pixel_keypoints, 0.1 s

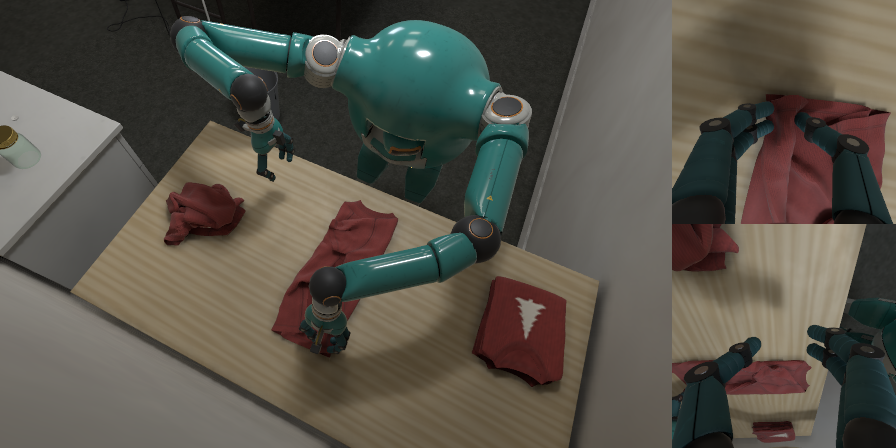R -145 -147 974, 12 49 86, 43 -81 40, 51, tips 0 -35 145, 12 34 147, -12 34 147. L -28 271 892, -6 66 75, -95 -27 17, 22, tips 0 20 146, 12 -19 147, -12 -19 146. Base. Camera 950, 1 -44 -90

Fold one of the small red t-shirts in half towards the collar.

R429363500436426502448398498t500500500m500500500 L491637493477667495497678497t500502500i500498500m500498500 B500500500
